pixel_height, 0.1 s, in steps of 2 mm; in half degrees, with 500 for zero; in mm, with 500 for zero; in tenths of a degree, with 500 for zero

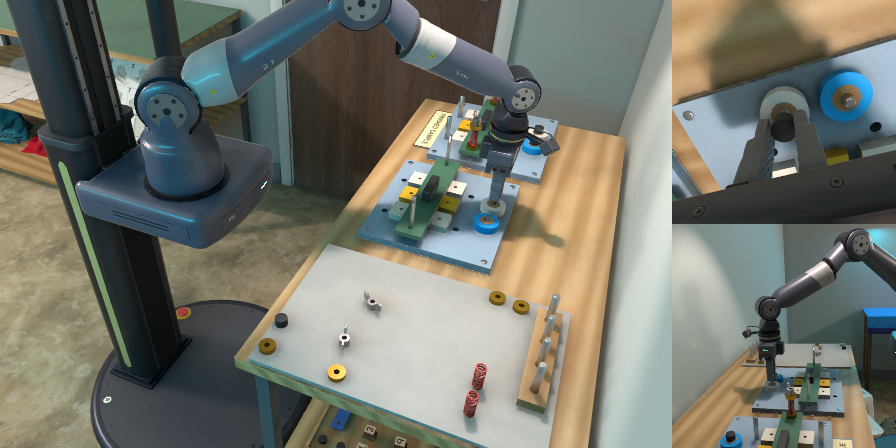R 331 683 979, 1 100 0, -41 1 -91, 21. Base. Camera 1531, 0 62 79, 100 -1 0

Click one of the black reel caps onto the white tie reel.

R495193421500500500480 B500500500
